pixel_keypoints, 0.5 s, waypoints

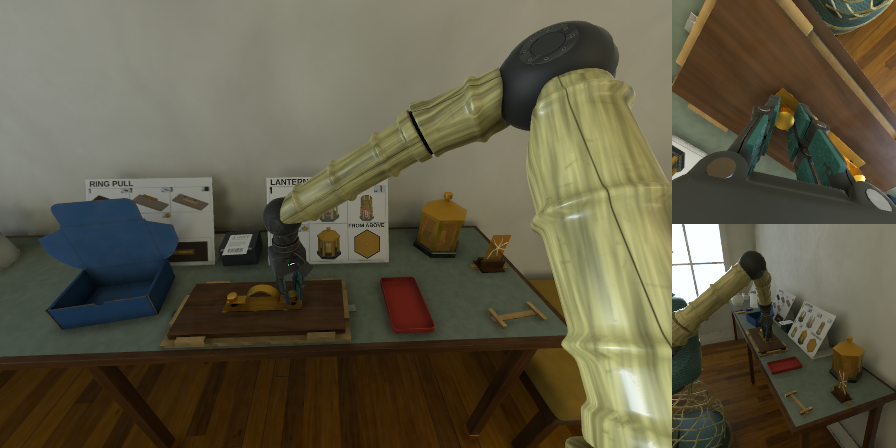R -119 180 687, -1 85 53, -88 24 -40, 22. Camera 1350, 0 -85 -52

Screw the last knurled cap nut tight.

R451547499459603476451596523
